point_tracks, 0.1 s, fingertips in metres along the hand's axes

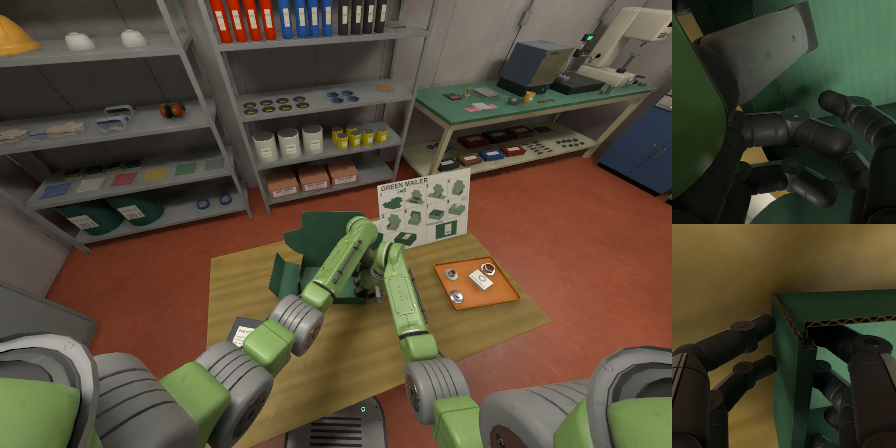R 104 250 823, -21 63 75, -98 -12 -17, 7, tips 19 -13 144, 18 10 143, -18 9 143, -18 -13 143. L 97 175 857, 9 61 79, -94 -21 27, 0, tips 18 33 146, 18 22 95, -18 23 95, -18 33 147. Base. Camera 815, 0 -66 -75
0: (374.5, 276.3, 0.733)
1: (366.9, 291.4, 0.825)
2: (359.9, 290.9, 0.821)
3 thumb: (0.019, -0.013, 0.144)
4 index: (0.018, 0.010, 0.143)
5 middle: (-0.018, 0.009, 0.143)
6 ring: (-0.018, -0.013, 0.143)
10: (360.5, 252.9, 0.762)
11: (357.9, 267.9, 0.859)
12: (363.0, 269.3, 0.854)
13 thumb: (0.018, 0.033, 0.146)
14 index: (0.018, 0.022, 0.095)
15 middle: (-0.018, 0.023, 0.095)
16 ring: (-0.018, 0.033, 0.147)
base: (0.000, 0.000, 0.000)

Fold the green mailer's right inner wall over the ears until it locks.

0: (374.4, 276.8, 0.738)
1: (366.0, 292.0, 0.828)
2: (360.8, 291.6, 0.825)
3 thumb: (0.018, -0.012, 0.143)
4 index: (0.018, 0.004, 0.141)
5 middle: (-0.018, 0.004, 0.141)
6 ring: (-0.018, -0.007, 0.142)
10: (358.3, 259.4, 0.781)
11: (355.4, 273.8, 0.877)
12: (360.4, 275.2, 0.872)
14 index: (0.018, 0.020, 0.104)
15 middle: (-0.018, 0.018, 0.107)
